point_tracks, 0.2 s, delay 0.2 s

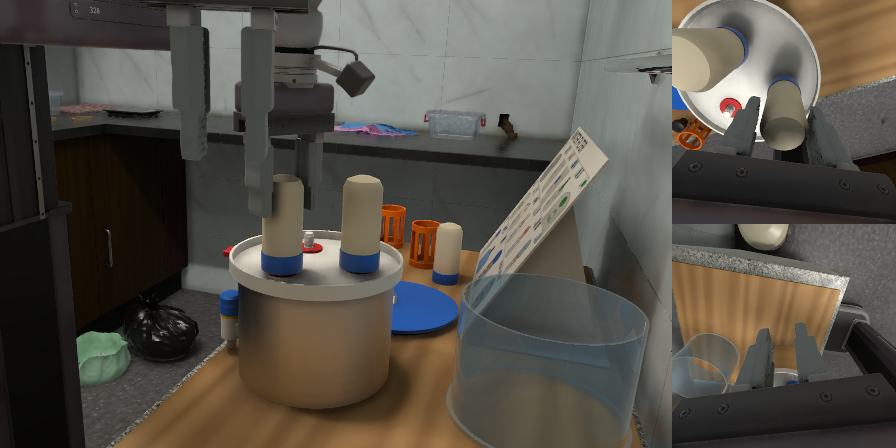R -66 -51 349, -4 96 26, -100 -3 -5, 26. L -56 -25 626, -4 96 27, -74 15 -66, 51. Base. Camera 375, 4 -96 -27
0: (222.4, -84.9, 0.317)
1: (263.2, 138.4, 0.350)
2: (186.1, 135.8, 0.348)
10: (284.8, 84.2, 0.593)
11: (255.5, 203.7, 0.602)
12: (308.3, 195.3, 0.649)
base: (0.000, 0.000, 0.000)

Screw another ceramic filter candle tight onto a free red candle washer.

0: (221.0, -85.3, 0.318)
1: (261.8, 137.4, 0.351)
2: (184.9, 134.8, 0.348)
10: (284.4, 77.5, 0.591)
11: (262.6, 199.5, 0.594)
12: (300.1, 187.8, 0.654)
